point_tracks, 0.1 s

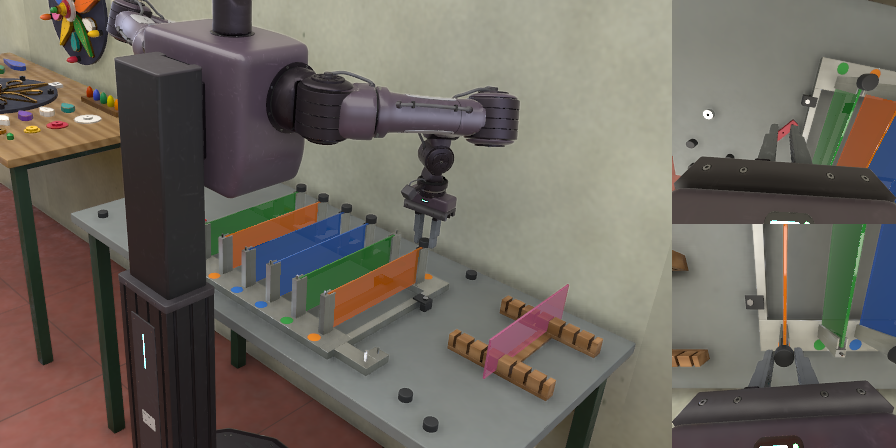R 208 37 1702, -6 90 44, -78 -31 54, 29. L -241 -171 1949, -6 90 44, 78 31 -54, 16. Base. Camera 891, 6 -90 -44
0: (430.3, 191.5, 1.649)
1: (433.4, 242.2, 1.688)
2: (415.6, 235.4, 1.715)
10: (244.7, 115.8, 1.896)
11: (249.4, 160.9, 1.939)
12: (239.8, 157.3, 1.958)
base: (0.000, 0.000, 0.000)

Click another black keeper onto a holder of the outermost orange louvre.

0: (430.3, 191.8, 1.649)
1: (435.7, 243.3, 1.685)
2: (413.4, 234.7, 1.718)
10: (244.7, 115.9, 1.897)
11: (249.4, 160.9, 1.939)
12: (239.9, 157.3, 1.959)
